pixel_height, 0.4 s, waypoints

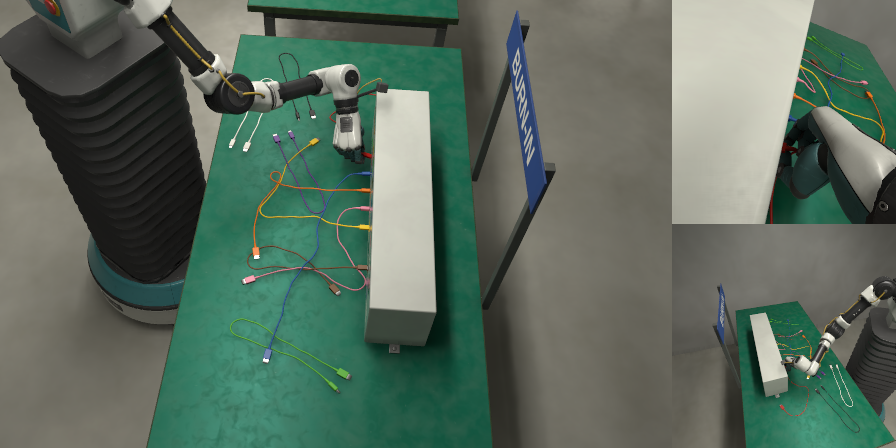R 112 1306 1132, 32 95 -6, -17 0 -99, 0, tips 16 42 105, 19 50 107, 7 45 62, -10 43 56, -22 42 51. Base. Camera 1344, 3 82 57, 100 -3 0

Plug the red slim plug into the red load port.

R362158039500501499501t506523480i506476477m500500501r500500500l501499501 B500500500
